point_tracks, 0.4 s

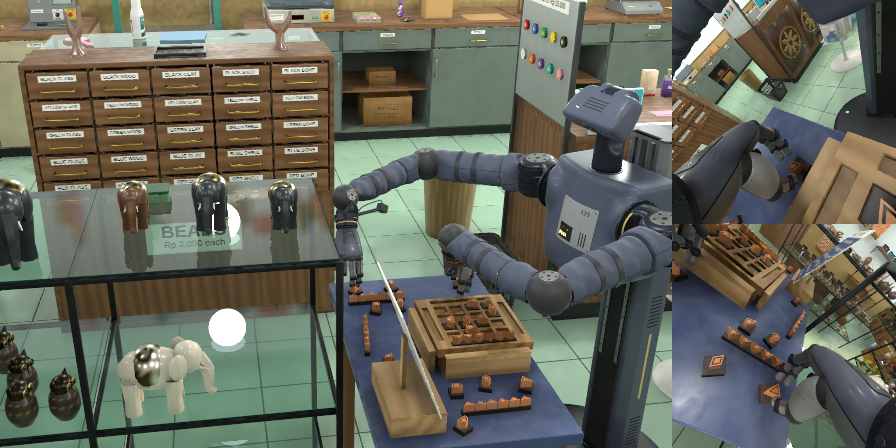R 49 149 2128, 0 91 40, 9 40 -91, 22, tips 14 28 124, 23 65 126, 6 65 125, -10 41 66, -21 39 60. L 332 175 2066, 0 91 41, -34 38 -86, 25, tips 15 -27 124, 24 -67 126, 6 -67 125, -10 -40 66, -21 -39 59. Camera 1828, 0 -91 -41
0: (353.6, 237.7, 2.080)
1: (352.3, 274.6, 2.147)
2: (354.1, 281.8, 2.109)
3: (0.014, 0.028, 0.124)
4: (0.023, 0.065, 0.126)
5: (0.006, 0.065, 0.125)
6: (-0.010, 0.041, 0.066)
7: (-0.021, 0.039, 0.060)
10: (464.9, 248.7, 2.017)
11: (460.0, 293.9, 2.046)
12: (463.5, 286.1, 2.085)
13: (0.015, -0.027, 0.124)
14: (0.024, -0.067, 0.126)
15: (0.006, -0.067, 0.125)
16: (-0.010, -0.040, 0.066)
17: (-0.021, -0.039, 0.059)

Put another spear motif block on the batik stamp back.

0: (353.6, 237.7, 2.079)
1: (352.4, 274.5, 2.147)
2: (354.1, 281.7, 2.109)
3: (0.015, 0.028, 0.124)
10: (464.8, 255.7, 2.025)
11: (460.5, 299.7, 2.059)
12: (462.9, 293.8, 2.088)
13: (0.015, -0.033, 0.124)
14: (0.024, -0.059, 0.125)
15: (0.006, -0.061, 0.125)
